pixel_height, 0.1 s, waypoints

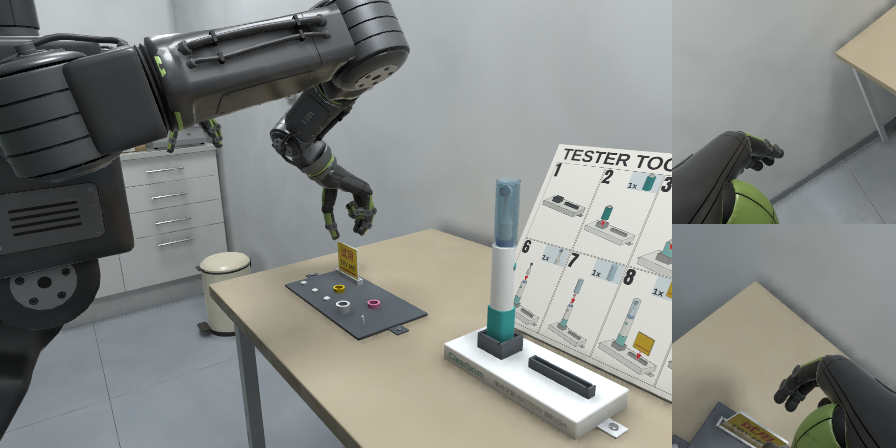R 8 272 894, 0 100 0, 86 0 52, 38, tips 15 20 124, 24 73 125, 7 73 125, -10 40 66, -22 40 59. L -350 127 1188, 0 100 0, -85 0 -53, 96, tips 15 12 123, 21 -106 124, 4 -106 125, -13 -107 122, -28 -104 102. Base. Camera 379, -1 28 96, 100 5 0

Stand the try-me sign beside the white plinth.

R346232100500500500499t500500500i500500500m500500500r500500498l500500500 L194144252500500500500 B501500500
